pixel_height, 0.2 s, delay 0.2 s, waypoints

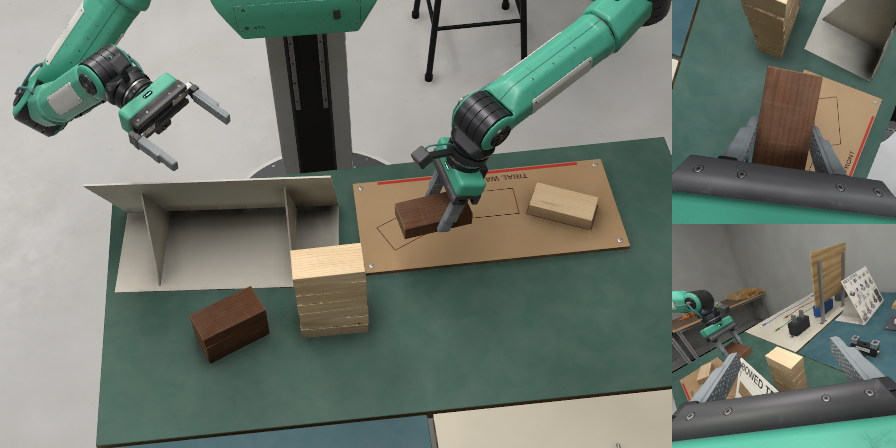R -282 1146 1076, 76 15 -63, -64 4 -77, 110. L 105 1319 1052, -31 95 -9, -26 1 97, 59. Base. Camera 1516, -4 79 61, 100 5 0

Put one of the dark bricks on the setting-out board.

R196138370500500500500 L457202173501504499488 B500500500
